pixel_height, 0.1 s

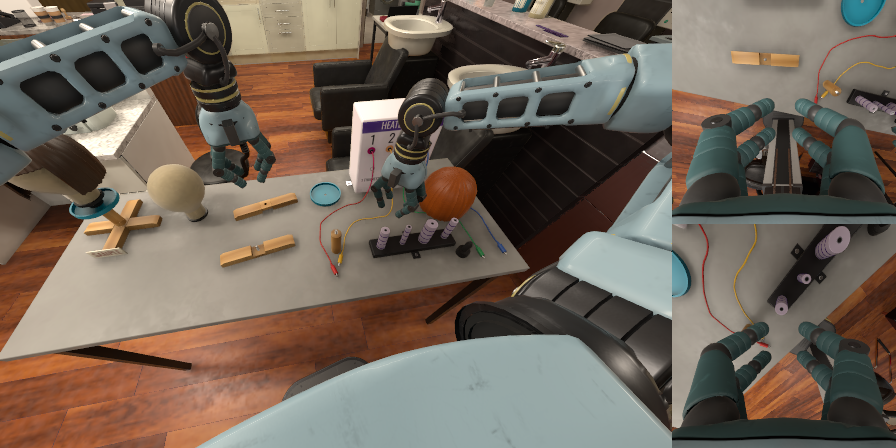R 138 394 354, 0 100 0, 77 -1 -64, 30, tips 19 -23 131, 19 23 131, -19 23 131, -19 -23 131. L -168 291 339, 0 100 0, 92 0 38, 20, tips 19 19 130, 19 -17 129, -19 -17 129, -19 18 129. Base. Camera 621, 0 80 60, 100 0 0

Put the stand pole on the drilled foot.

R385205217500453500502t500500500i500502500m500502500r500498500 L248172331500500500508t500504502i500496502m500495502r500505502
